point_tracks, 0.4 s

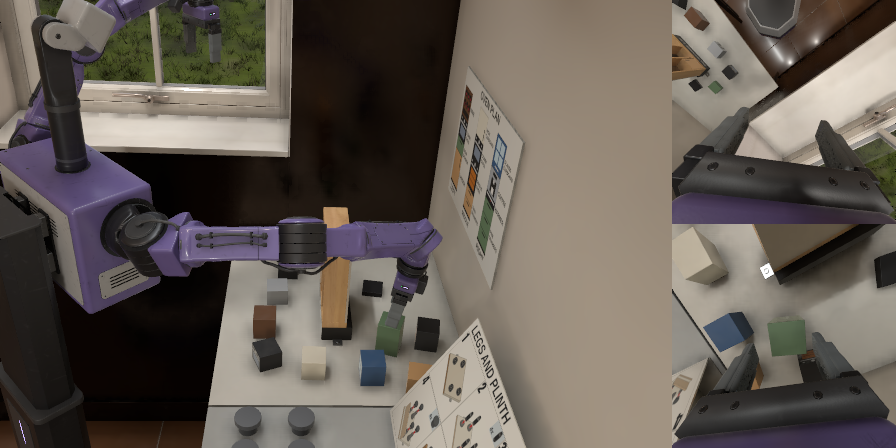R 139 204 1522, -22 82 53, 23 -49 84, 76. L -346 -447 1687, -5 86 51, -72 -39 57, 94. Base. Camera 1069, 5 -86 -51
0: (408.5, 270.0, 1.458)
1: (390.8, 322.3, 1.481)
2: (397.0, 297.9, 1.562)
10: (199.5, 3.9, 1.625)
11: (189.0, 46.3, 1.720)
12: (215.4, 56.8, 1.654)
base: (0.000, 0.000, 0.000)

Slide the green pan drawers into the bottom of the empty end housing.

0: (407.0, 273.9, 1.467)
1: (388.4, 325.3, 1.492)
2: (396.9, 301.3, 1.571)
10: (199.6, 4.0, 1.625)
11: (189.1, 46.3, 1.720)
12: (215.4, 56.8, 1.654)
